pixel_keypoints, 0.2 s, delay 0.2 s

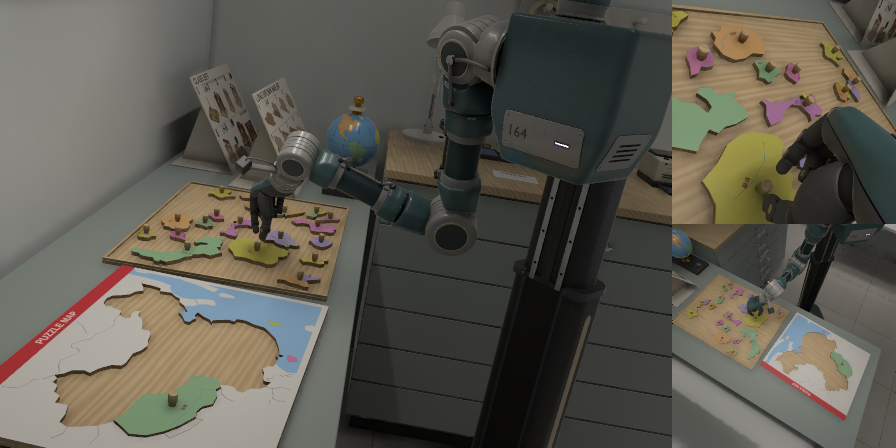R -160 14 1389, -15 93 34, -45 -37 81, 10, tips 15 28 124, 15 65 125, 7 43 74, -10 40 66, -21 39 59. Base. Camera 564, 14 -93 -33

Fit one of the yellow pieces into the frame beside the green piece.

R430430502425515504420508500t500500500i500500500m500500500r500500499l500500500 B500500500
